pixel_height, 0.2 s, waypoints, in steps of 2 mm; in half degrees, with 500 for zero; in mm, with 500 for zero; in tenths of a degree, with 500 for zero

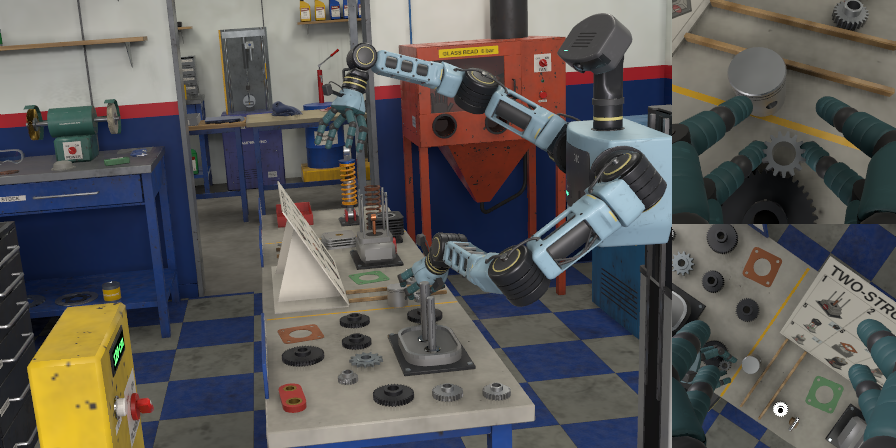R -13 295 2034, -32 91 -27, -65 0 76, 100, tips 19 -58 131, 19 58 131, -19 58 131, -19 -58 131. L 158 660 1967, -30 65 70, 92 0 39, 42, tips 19 29 131, 19 -29 131, -19 -20 130, -19 20 130. Base. Camera 1517, -2 24 97, 100 7 0

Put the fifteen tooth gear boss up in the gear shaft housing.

R338143610500500500500t500500500i500500500m500500500r500500500 L420259468500518500501t500500500i500500500m500515495r500485495 B500500500
